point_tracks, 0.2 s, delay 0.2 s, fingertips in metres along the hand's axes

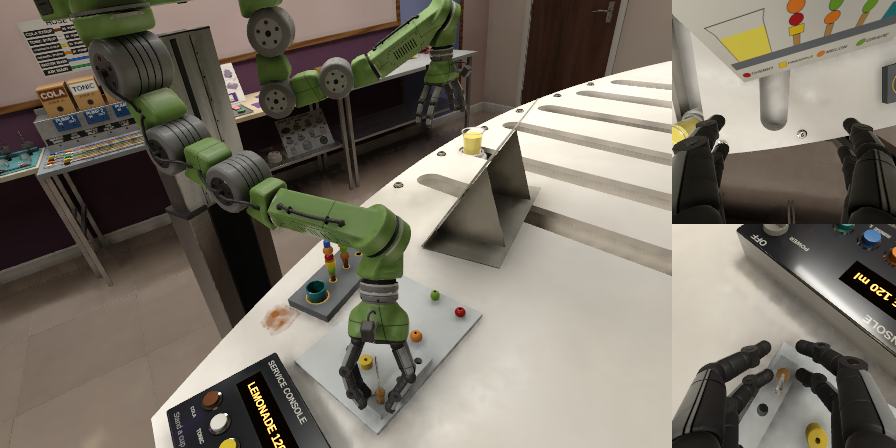R 65 268 594, -1 100 0, -96 -1 27, 26, tips 19 -21 146, 18 21 146, -18 21 146, -18 -21 146. L 304 -317 1102, 14 84 52, -78 42 -47, 126, tips 18 74 147, 18 -74 147, -18 -74 147, -18 74 147. Base. Camera 595, -14 -84 -52
0: (377.8, 318.1, 0.593)
1: (391.8, 397.2, 0.588)
2: (362.3, 393.2, 0.600)
3 thumb: (0.019, -0.021, 0.146)
4 index: (0.018, 0.021, 0.146)
5 middle: (-0.018, 0.021, 0.146)
6 ring: (-0.018, -0.021, 0.146)
10: (440.5, 69.5, 1.039)
11: (423.2, 120.7, 1.068)
12: (456.2, 106.2, 1.136)
13 thumb: (0.018, 0.074, 0.147)
14 index: (0.018, -0.074, 0.147)
15 middle: (-0.018, -0.074, 0.147)
16 ring: (-0.018, 0.074, 0.147)
base: (0.000, 0.000, 0.000)

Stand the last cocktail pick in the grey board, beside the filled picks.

0: (377.6, 317.5, 0.592)
1: (391.7, 396.7, 0.587)
2: (362.3, 392.8, 0.599)
6 ring: (-0.018, -0.020, 0.147)
